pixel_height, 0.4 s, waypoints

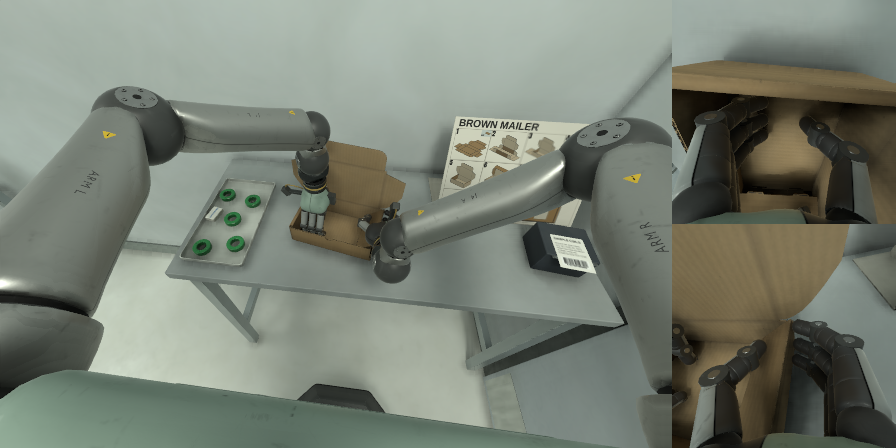R 124 567 470, 5 46 89, 99 11 -11, 30, tips 0 -30 146, 23 18 146, 0 18 147, -23 16 146. L -51 598 485, 2 100 -1, 31 0 95, 36, tips 0 27 145, 23 -26 146, 0 -26 147, -23 -26 147. Base. Camera 619, 0 78 63, 100 0 0

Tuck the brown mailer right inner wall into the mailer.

R379219051504497500480t500512497i500497499m500495498r500498499 L319226004499500498506t500505502i500487504m500500500r500500500 B500500500
